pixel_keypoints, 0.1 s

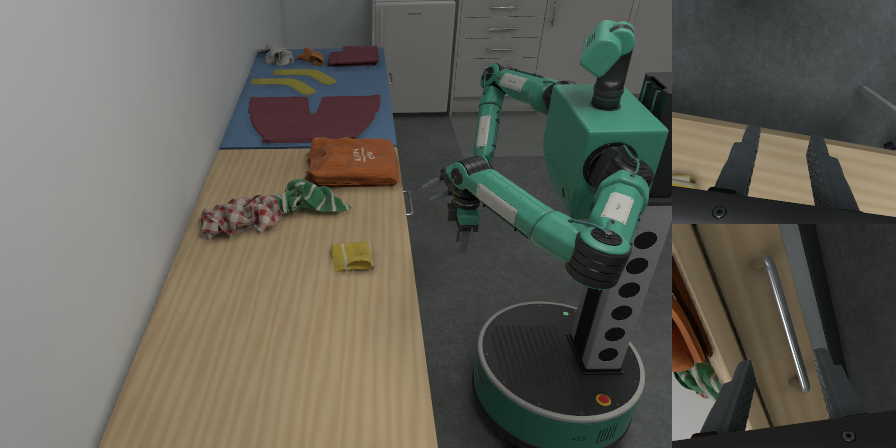R 342 -115 2178, -85 40 35, 52 77 38, 48. L 324 48 1526, 2 82 57, -1 57 -82, 38. Base. Camera 1896, -3 -82 -57

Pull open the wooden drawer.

R623438511589445506595466509 L628468500 B500500500
